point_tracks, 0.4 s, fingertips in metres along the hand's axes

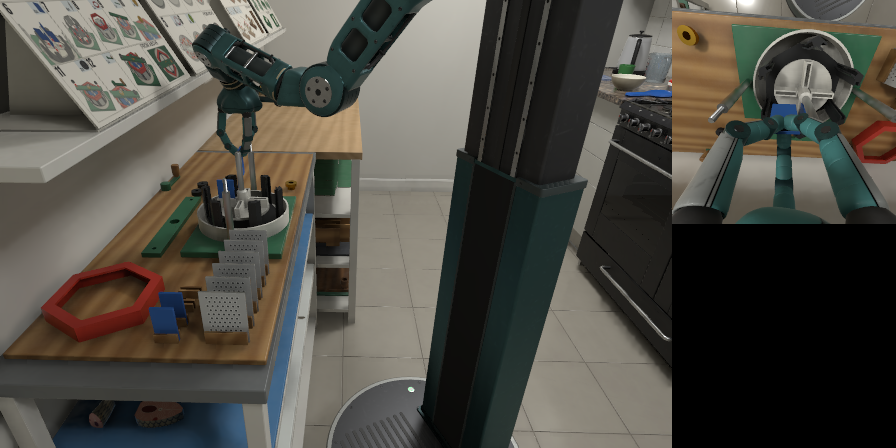R -222 -175 1033, -6 88 47, -47 39 -79, 1, tips 0 -7 151, 6 3 152, -11 6 152. Base. Camera 527, 0 -88 -47
0: (238.4, 96.9, 0.977)
1: (243.5, 147.6, 1.041)
2: (237.8, 149.8, 1.025)
3 thumb: (0.000, -0.007, 0.151)
4 index: (0.006, 0.003, 0.152)
5 middle: (-0.011, 0.006, 0.152)
base: (0.000, 0.000, 0.000)

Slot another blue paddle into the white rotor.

0: (241.4, 112.8, 0.990)
1: (247.5, 161.7, 1.056)
2: (240.3, 164.6, 1.037)
3 thumb: (0.000, 0.007, 0.143)
4 index: (-0.012, -0.007, 0.138)
5 middle: (0.010, -0.006, 0.139)
